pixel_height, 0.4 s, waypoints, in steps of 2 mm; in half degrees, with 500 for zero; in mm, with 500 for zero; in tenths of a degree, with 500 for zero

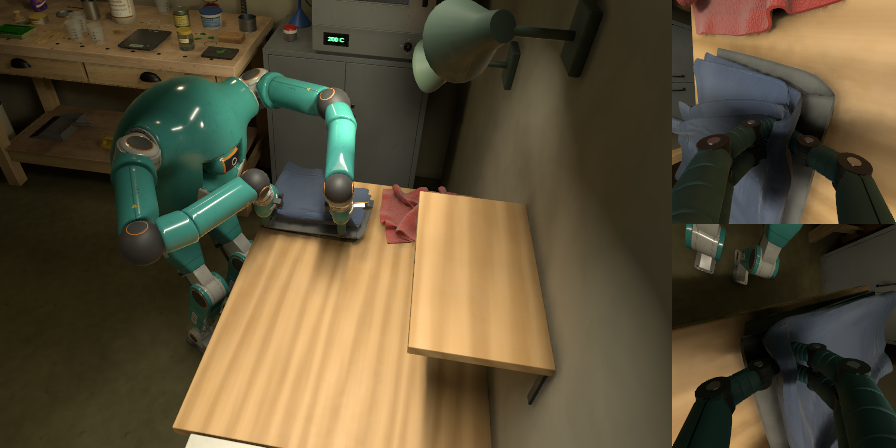R -153 925 1086, 10 84 53, 25 -54 80, 1, tips 0 -8 142, 12 10 145, -12 10 145. L 44 925 1056, 8 87 49, -2 50 -87, 2, tips 0 8 142, 12 -10 145, -12 -12 145. Base. Camera 1783, 2 66 75, 100 -3 0

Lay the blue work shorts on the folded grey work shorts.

R271216428504497497499t500522487i500482492m500481492 L341224428506504501498t500479488i500519491m500520490 B500500500
